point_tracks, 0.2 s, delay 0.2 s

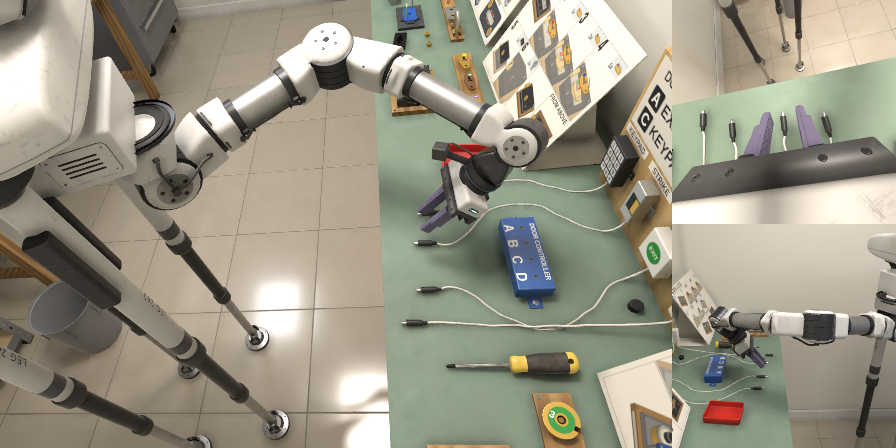R 174 -12 809, -51 51 69, 1 -80 60, 33. Base. Camera 737, -14 -59 -79
0: (472.1, 180.2, 0.726)
1: (427.7, 227.8, 0.794)
2: (424.3, 205.9, 0.825)
base: (0.000, 0.000, 0.000)

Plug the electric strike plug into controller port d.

0: (481.0, 199.5, 0.755)
1: (431.2, 239.4, 0.819)
2: (429.5, 217.6, 0.850)
